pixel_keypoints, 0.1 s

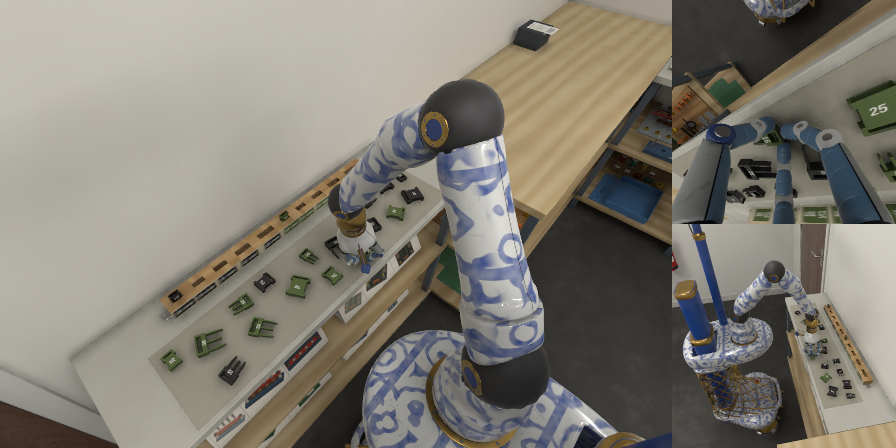R 65 82 943, 18 51 84, -94 -16 30, 18, tips 0 -21 146, 4 2 144, -22 13 148. Base. Camera 793, -2 -64 -77

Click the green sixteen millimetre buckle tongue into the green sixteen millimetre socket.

R518513502530548502519545500t500502501i500500500m502498500
